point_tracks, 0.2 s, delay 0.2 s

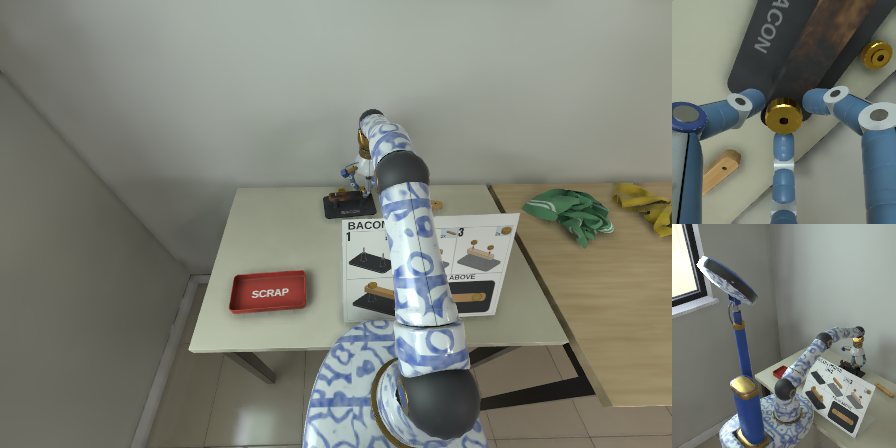R 99 -124 926, 0 62 79, -9 -79 61, 34, tips 0 -25 147, 22 12 146, -21 12 147. Base. Head -1 52. Camera 1597, 0 -62 -79
0: (366.5, 160.4, 0.832)
1: (364.4, 193.2, 0.910)
2: (362.0, 182.5, 0.943)
3: (0.000, -0.025, 0.147)
4: (0.022, 0.012, 0.146)
5: (-0.021, 0.012, 0.147)
base: (0.000, 0.000, 0.000)
head: (-0.014, 0.904)

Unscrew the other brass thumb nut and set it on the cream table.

0: (366.6, 160.4, 0.832)
1: (358.3, 191.8, 0.914)
2: (367.9, 183.9, 0.938)
3: (0.000, -0.024, 0.146)
4: (0.021, 0.012, 0.146)
5: (-0.021, 0.013, 0.147)
head: (-0.016, 0.903)
